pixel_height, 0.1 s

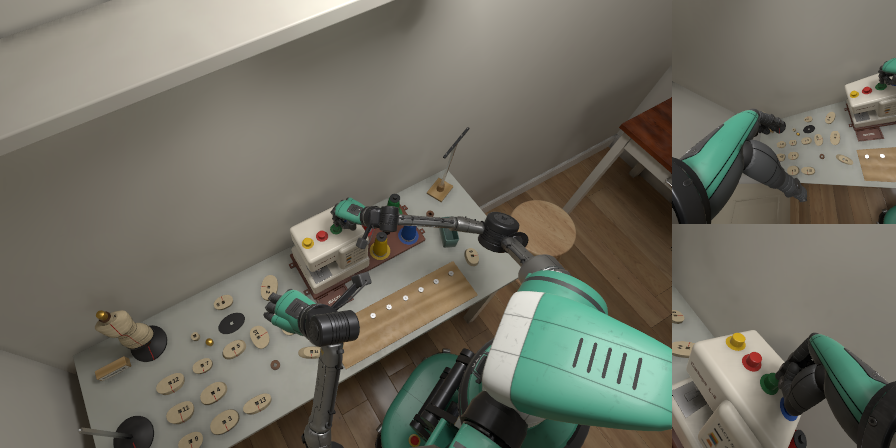R -40 1232 674, -31 94 13, -77 -33 54, 0, tips 21 44 80, 18 46 124, 6 44 75, -10 40 66, -23 38 59. L -101 890 268, 0 100 0, 79 0 -61, 96, tips 15 12 123, 21 -106 124, 4 -106 125, -13 -107 122, -28 -104 102. Base. Camera 1507, -3 88 48, 100 4 0

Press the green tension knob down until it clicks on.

R337222275500500500500t500500500i500501501m500499500r500500500l500500500 L302316617500500500500
